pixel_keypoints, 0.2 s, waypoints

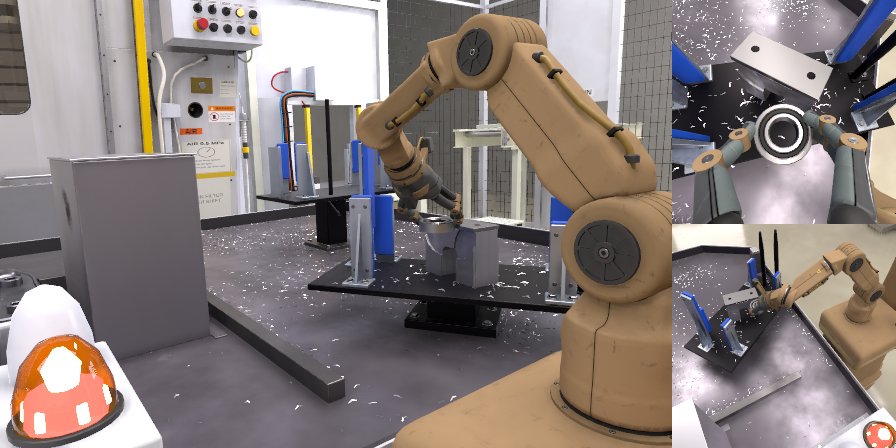R 174 -9 836, 49 58 65, 82 -5 -58, 50, tips 0 -35 122, 10 26 123, -10 33 123. Camera 365, -4 -98 -17

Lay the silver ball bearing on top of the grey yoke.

R593399571602465559631462573t500522495i500481494m500483497
